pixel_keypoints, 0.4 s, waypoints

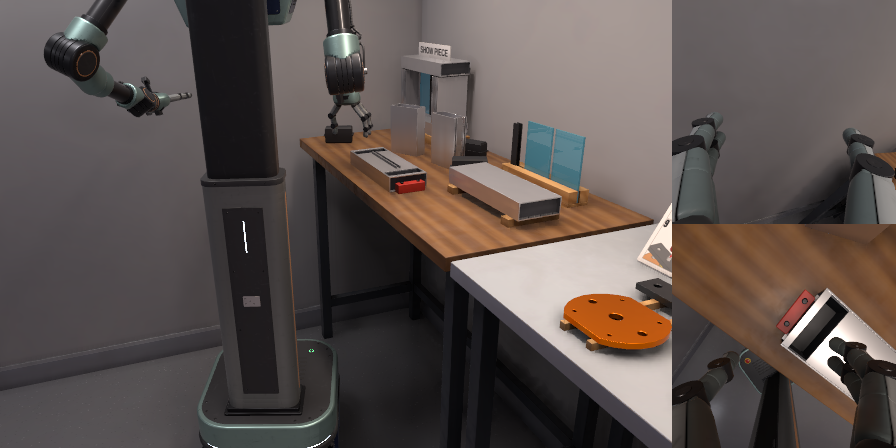R 47 -296 1818, 14 87 47, 86 13 -49, 99, tips 0 -59 145, 12 57 147, -12 57 147. L -566 -408 1932, 7 -20 98, 95 -30 -12, 126, tips 0 75 145, 12 -74 147, -12 -74 147. Base. Camera 1386, -4 -93 -37

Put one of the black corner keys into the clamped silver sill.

R501310500479364484519368516t500499500i500501500m500501500 L319317500352308500313328500 B500500500
